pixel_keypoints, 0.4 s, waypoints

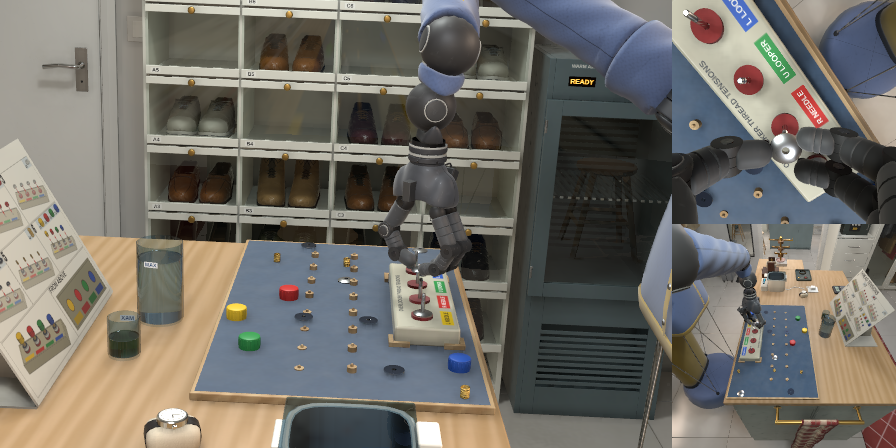R 135 72 1565, -4 96 29, 75 22 -63, 19, tips 0 -22 159, 15 20 160, -15 20 160. Camera 610, 4 -96 -29

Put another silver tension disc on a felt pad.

R588468505578572502589578507t500504498i500497499m500497499
